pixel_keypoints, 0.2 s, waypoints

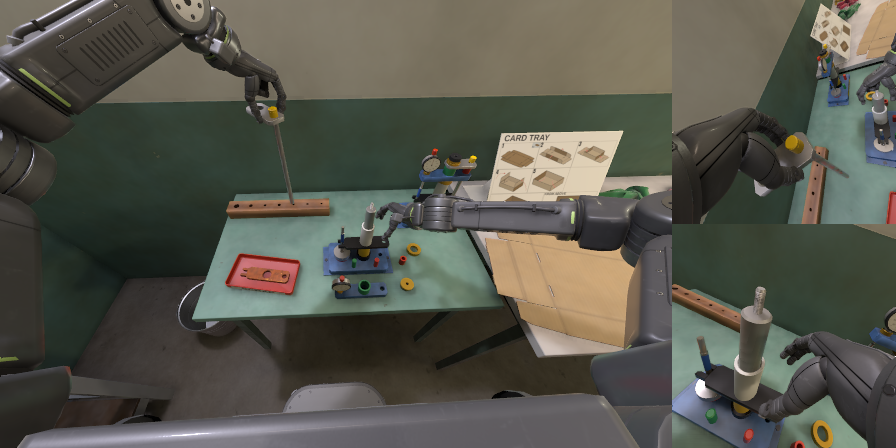R 136 6 654, -39 58 71, -4 -78 62, 64, tips 13 1 105, 20 78 105, 5 77 106, -8 34 56, -18 33 50. L -141 -235 476, 0 64 77, -68 56 -47, 35, tips 14 -14 105, 20 -61 105, 6 -61 105, -8 -36 47, -18 -35 43. Base. Head -3 50. Camera 687, 0 -64 -77

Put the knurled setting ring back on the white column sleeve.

R590458516568516517562483516t500500500i500500500m500500500l500500500 L417226496425337504440329490t504461485i497519494m498518493r500501500l500500500 B500500500 E500500
